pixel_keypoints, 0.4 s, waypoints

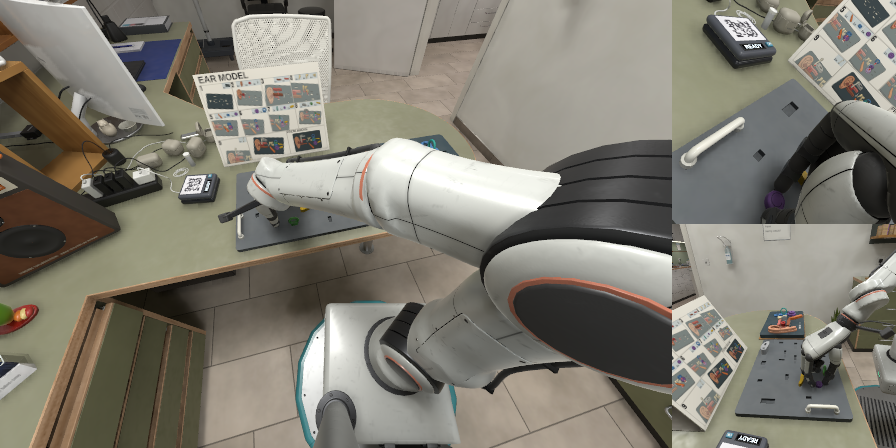R -198 -22 698, -1 56 83, -47 -73 49, 8, tips 21 45 177, 22 87 179, 9 61 106, -14 57 94, -30 55 85. Camera 602, 0 -56 -83

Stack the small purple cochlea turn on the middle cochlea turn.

R425445487436488492434482486t500511496i501488497m500500492r500500493l502501494
